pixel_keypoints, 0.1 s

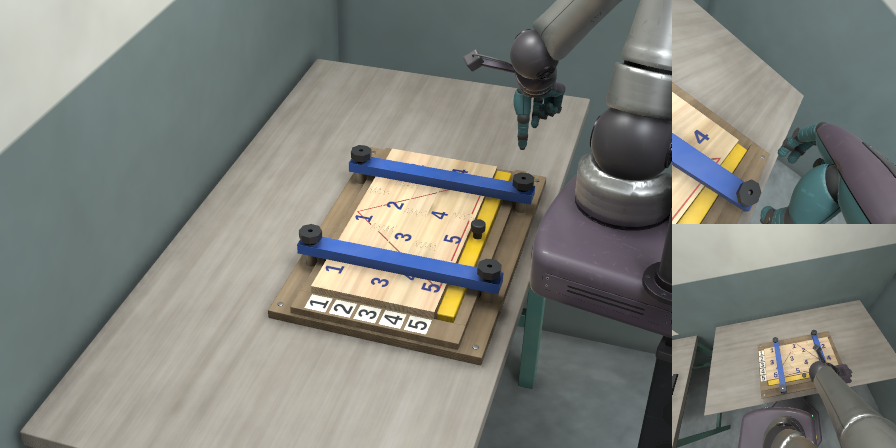R 334 -164 1867, 2 81 59, 30 -57 77, 60, tips 15 9 124, 24 84 126, 6 84 125, -10 41 66, -21 39 60. Base. Camera 1148, -2 -81 -59

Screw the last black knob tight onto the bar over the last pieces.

R695245490685354491692323490t500500500i500501500m500500500r500499500l500500500 B500500500
